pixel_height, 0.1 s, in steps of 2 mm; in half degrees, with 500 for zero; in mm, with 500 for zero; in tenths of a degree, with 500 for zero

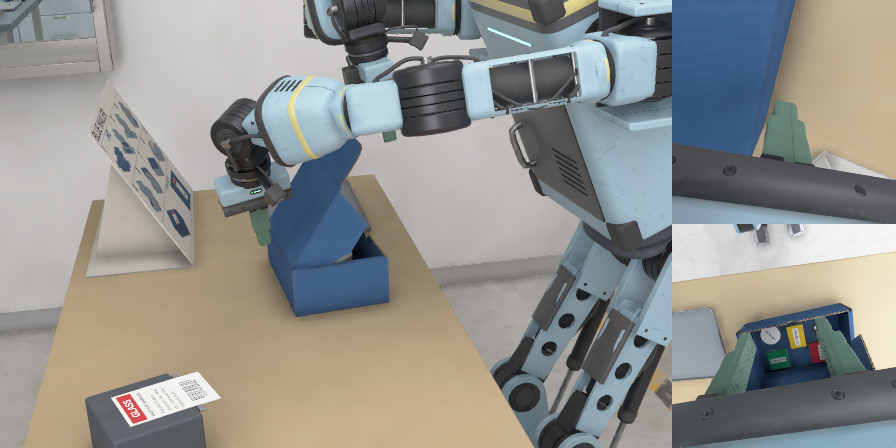R 56 429 1526, 15 99 4, 24 0 -97, 60. L -147 577 1445, 7 95 29, -95 15 -26, 0. Base. Camera 1487, -2 36 93, 100 5 0

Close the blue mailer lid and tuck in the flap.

R376124533501500495500 L260238447499502500503 B500500500
